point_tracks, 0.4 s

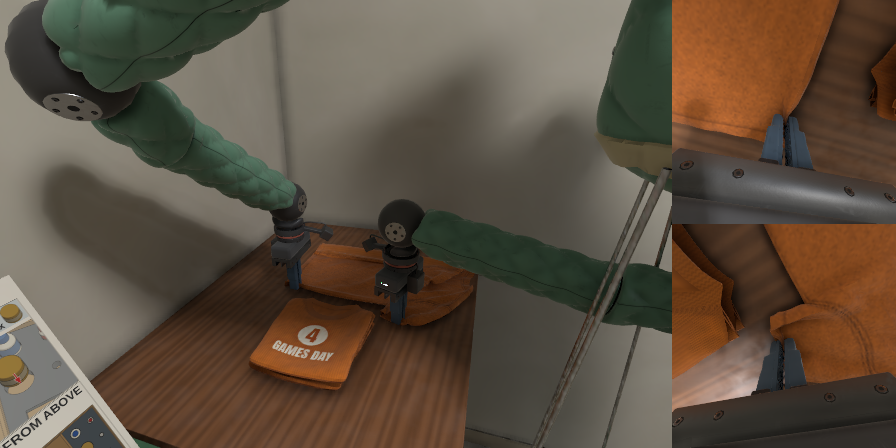R 126 187 816, 3 91 42, 61 -35 71, 4. L -97 140 958, 5 91 41, -35 40 -85, 5. Base. Camera 501, -4 -93 -38
0: (399.3, 263.9, 0.765)
1: (394.0, 317.8, 0.807)
2: (399.9, 311.7, 0.825)
10: (289.7, 236.5, 0.909)
11: (292.3, 284.3, 0.947)
12: (296.9, 278.8, 0.969)
base: (0.000, 0.000, 0.000)

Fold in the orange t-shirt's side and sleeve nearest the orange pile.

0: (399.8, 264.2, 0.769)
1: (395.2, 317.4, 0.812)
2: (400.0, 312.3, 0.827)
10: (290.7, 236.5, 0.913)
11: (293.7, 283.6, 0.953)
12: (297.3, 279.2, 0.970)
